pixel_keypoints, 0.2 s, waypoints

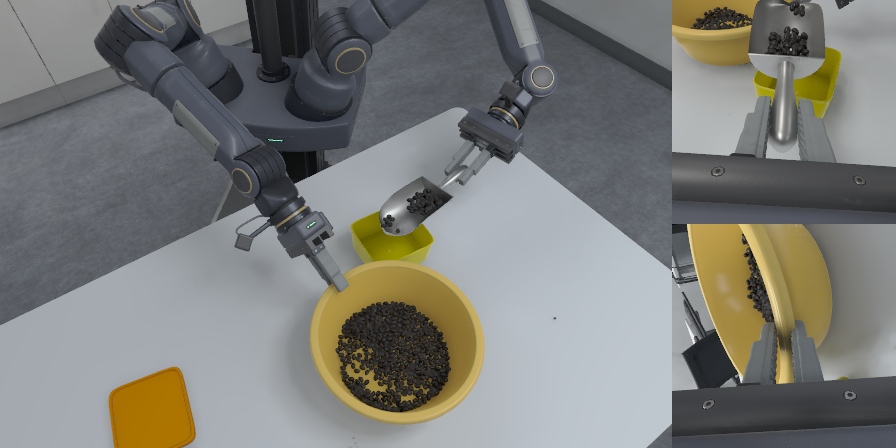R 3 98 795, 57 82 8, -37 17 91, 11. L 223 -92 888, -65 75 -8, -69 -54 49, 21. Camera 778, -1 -61 -79

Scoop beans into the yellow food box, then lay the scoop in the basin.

R459498500503586503497588498 L662352509617417508625426520
